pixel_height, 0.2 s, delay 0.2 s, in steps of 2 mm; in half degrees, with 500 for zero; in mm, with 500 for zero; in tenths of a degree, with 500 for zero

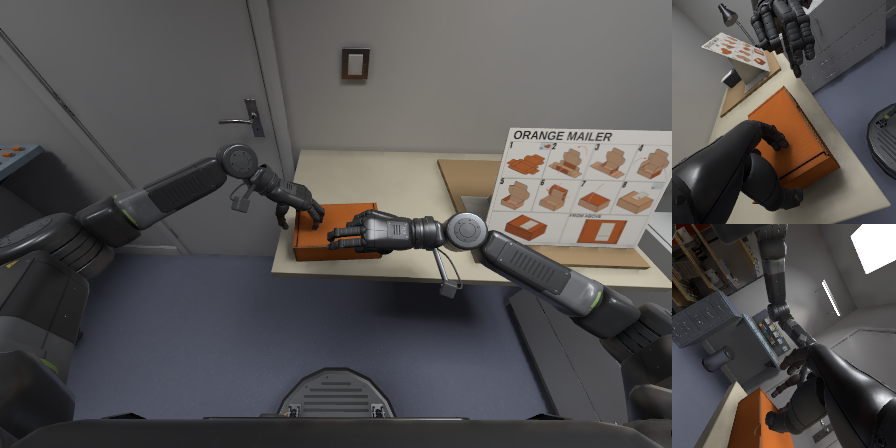R 23 421 290, -66 70 29, -75 -63 -19, 64, tips 15 8 124, 23 87 126, 6 87 125, -10 40 66, -21 39 59. L -93 481 399, 2 100 0, -100 2 -6, 63, tips 15 -7 124, 23 -83 125, 6 -87 125, -10 -40 66, -21 -39 60. Base. Camera 1446, 0 77 64, 100 0 0

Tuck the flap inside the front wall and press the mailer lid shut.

R346245512500500500501t500500501i500500500m500500500r500500500l500500499 L300225481500501502502t500501501i501497500m500500500r500500500l500500500 B500500500
